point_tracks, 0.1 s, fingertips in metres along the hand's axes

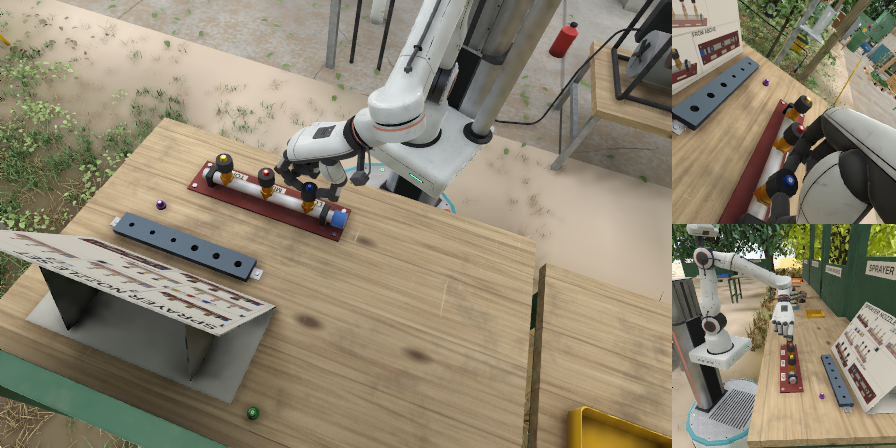R -58 -69 856, -10 56 82, -92 -36 14, 14, tips 24 41 154, 25 89 156, 9 63 89, -14 60 80, -31 59 72. Camera 767, 9 -55 -83
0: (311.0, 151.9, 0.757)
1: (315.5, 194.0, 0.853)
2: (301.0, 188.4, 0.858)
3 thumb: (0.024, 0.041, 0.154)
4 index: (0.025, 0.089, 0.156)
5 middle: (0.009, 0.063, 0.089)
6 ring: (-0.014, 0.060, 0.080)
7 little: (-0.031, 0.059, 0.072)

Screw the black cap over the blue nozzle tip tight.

0: (310.9, 152.8, 0.757)
1: (311.7, 194.3, 0.853)
2: (305.9, 188.4, 0.860)
3 thumb: (0.025, 0.054, 0.150)
4 index: (0.027, 0.076, 0.151)
5 middle: (0.009, 0.064, 0.089)
6 ring: (-0.014, 0.061, 0.079)
7 little: (-0.030, 0.059, 0.073)
